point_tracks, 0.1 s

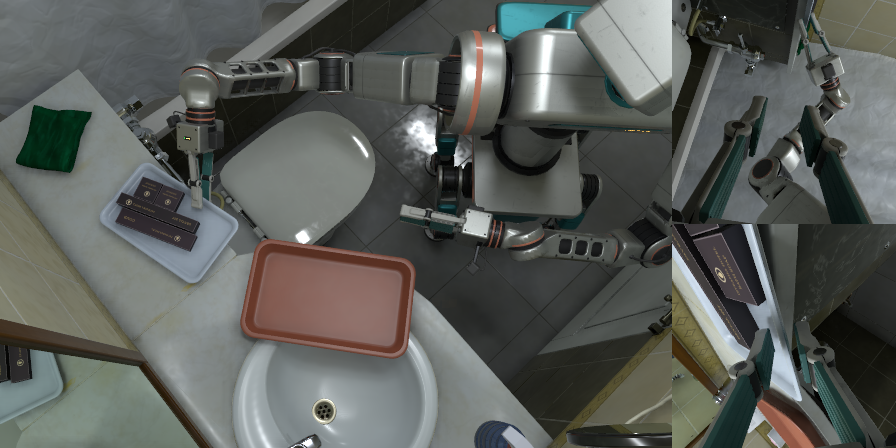R -311 -59 1293, -7 93 35, 36 -30 88, 22. L 166 -21 1279, -96 -22 17, -11 -29 -95, 34. Camera 1230, 0 -30 -95
0: (199.9, 146.6, 1.251)
1: (195.1, 200.0, 1.274)
2: (205.5, 195.3, 1.311)
10: (460.2, 225.6, 1.258)
11: (408.0, 210.3, 1.253)
12: (407.6, 217.5, 1.304)

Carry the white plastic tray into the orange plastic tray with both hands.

0: (200.0, 146.5, 1.251)
1: (198.0, 198.7, 1.284)
2: (203.0, 196.5, 1.301)
10: (460.3, 225.7, 1.258)
11: (408.1, 210.3, 1.253)
12: (407.6, 217.5, 1.305)
